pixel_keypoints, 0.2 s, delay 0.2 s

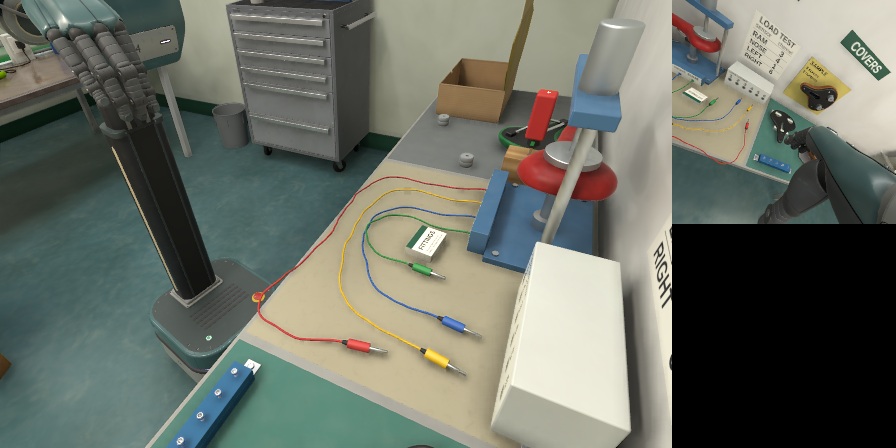R -265 -161 481, 5 78 63, 77 37 -51, 96, tips 15 -12 123, 21 106 124, 4 106 125, -13 107 122, -28 104 102. Base. Camera 554, -4 -78 -62

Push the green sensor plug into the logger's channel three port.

R248142502270293501315320502 B561553534
